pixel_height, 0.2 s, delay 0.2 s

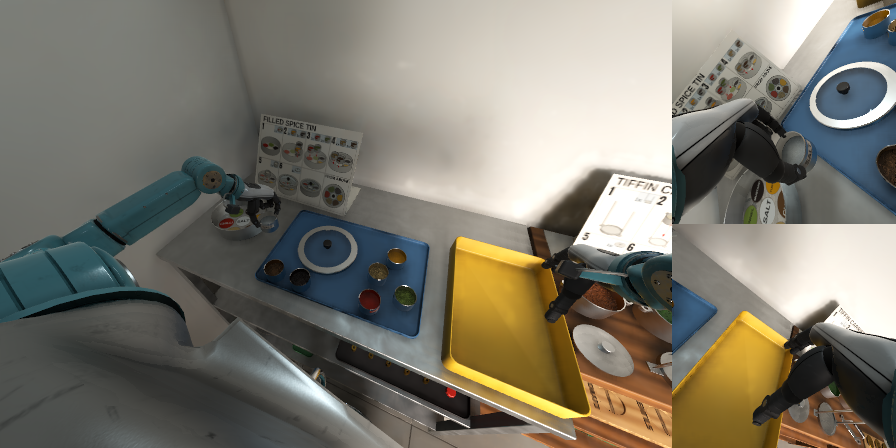R 394 376 197, 0 100 0, 54 0 84, 96, tips 15 -12 123, 21 106 124, 4 106 125. L -205 473 482, 0 100 0, -66 0 -75, 36, tips 15 -11 124, 15 -78 125, 6 -45 63. Base. Head 33 46. Camera 600, 0 72 69, 100 0 0

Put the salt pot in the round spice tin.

R551287224 L247202128501492501485t500485499i501514498m500500500 B500500500
